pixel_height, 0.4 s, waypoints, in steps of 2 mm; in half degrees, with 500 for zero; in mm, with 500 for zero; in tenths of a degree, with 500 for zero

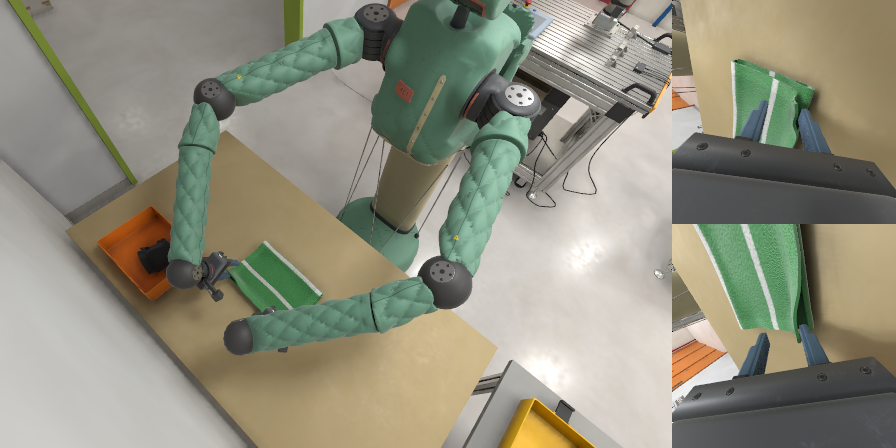R -230 1059 433, 38 83 41, -57 56 -60, 43. L -60 1061 274, 38 82 42, -56 57 -61, 44. Base. Camera 1924, 9 86 50, 99 -10 0

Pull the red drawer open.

R223250458473498525510 L292319458472499525509 B500500500
